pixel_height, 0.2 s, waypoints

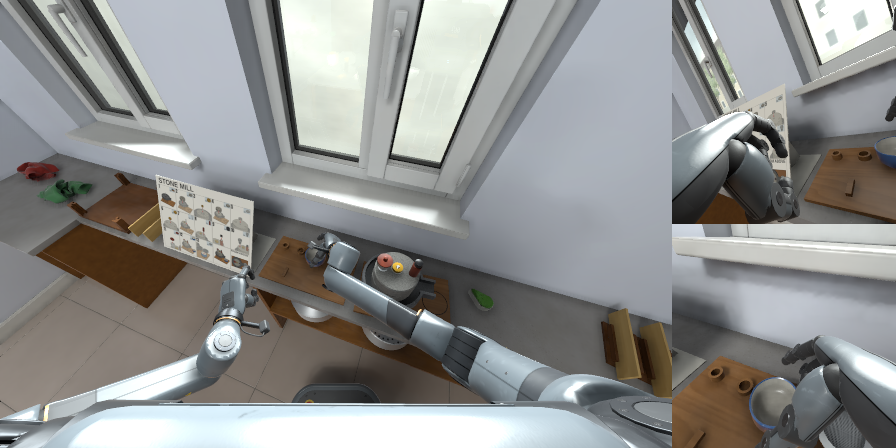R -66 690 449, -53 84 9, 26 6 96, 70, tips 17 -12 122, 29 104 124, 6 44 75, -13 40 67. L -250 636 296, 9 81 57, 36 51 -78, 13, tips 17 -26 108, 26 -67 109, 6 -44 75, -13 -40 67. Base. Head 0 50. Camera 783, 0 77 64, 100 0 0

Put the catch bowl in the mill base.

R317251087501500499501t501499500i500500500m500500500r500500501 L251284146500500500501t500501500i500500500m500500499r500500499 B500500501 E501500
